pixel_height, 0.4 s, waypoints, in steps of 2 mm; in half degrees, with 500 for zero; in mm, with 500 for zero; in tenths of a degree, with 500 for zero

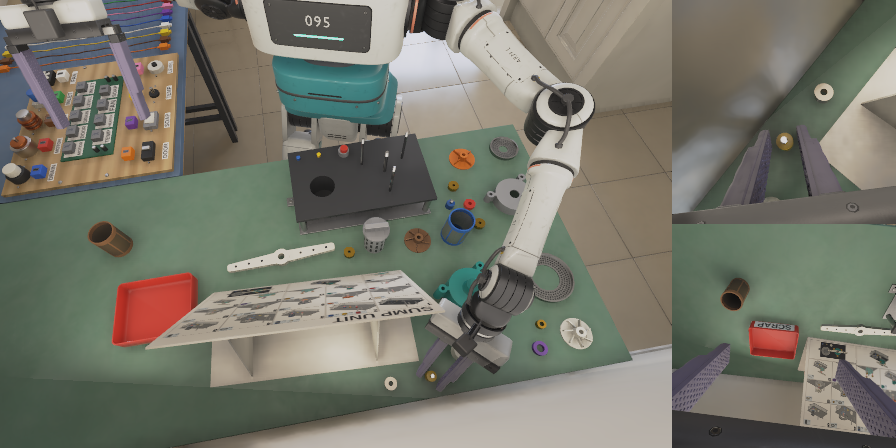R -414 448 434, 5 88 -48, 99 0 12, 128. L 161 753 42, -30 86 -42, -82 0 58, 31. Base. Camera 1572, -3 90 44, 100 3 0

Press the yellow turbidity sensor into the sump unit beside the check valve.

R101115562 L431375409500500500469 B500500500
